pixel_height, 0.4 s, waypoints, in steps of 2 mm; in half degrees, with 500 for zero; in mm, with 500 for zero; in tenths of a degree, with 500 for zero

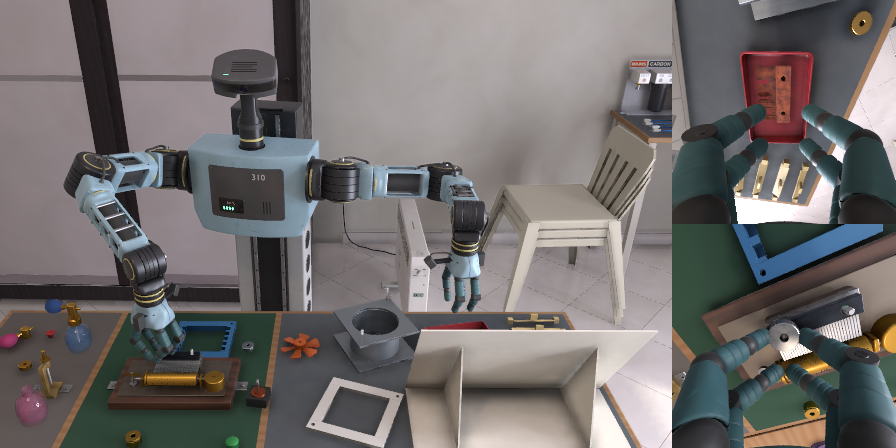R -379 852 1088, 0 100 0, 93 0 -36, 22, tips 18 -19 131, 19 19 131, -19 9 128, -19 -8 128. L 288 813 1230, 0 100 0, -19 0 98, 31, tips 19 23 131, 19 -24 131, -19 -23 131, -19 23 131. Base. Camera 1733, 0 45 89, 100 0 0

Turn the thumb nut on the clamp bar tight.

R156351440500524500485t500504499i499494498m500499500r500501500 L458300460500501500499t500500500i500500500m500499500r500499500 B500500500
